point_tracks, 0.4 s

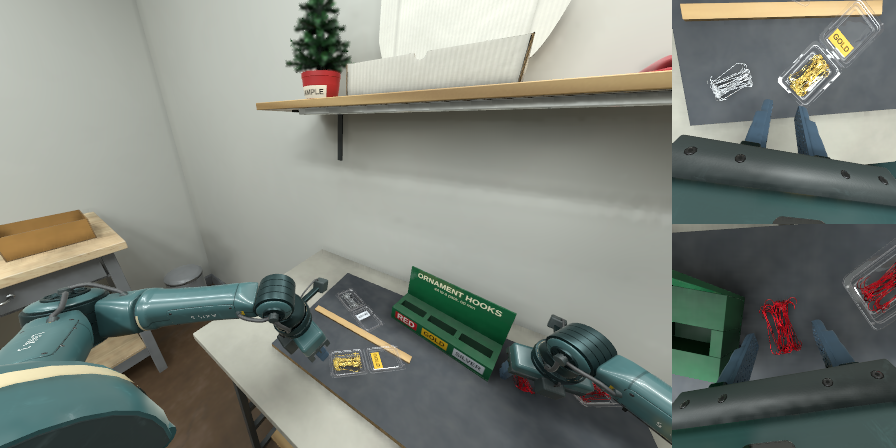R 420 346 498, 16 71 68, 91 15 -37, 66. L -40 279 503, 29 75 60, 63 32 -71, 28. Base. Camera 548, 0 -91 -41
0: (550.6, 363.5, 0.416)
1: (500.7, 371.1, 0.514)
2: (548.5, 387.2, 0.482)
10: (296.0, 321.3, 0.431)
11: (323.5, 355.2, 0.486)
12: (311.2, 339.8, 0.520)
base: (0.000, 0.000, 0.000)

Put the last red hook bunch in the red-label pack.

0: (550.6, 363.2, 0.416)
1: (506.1, 372.7, 0.510)
2: (542.2, 384.8, 0.486)
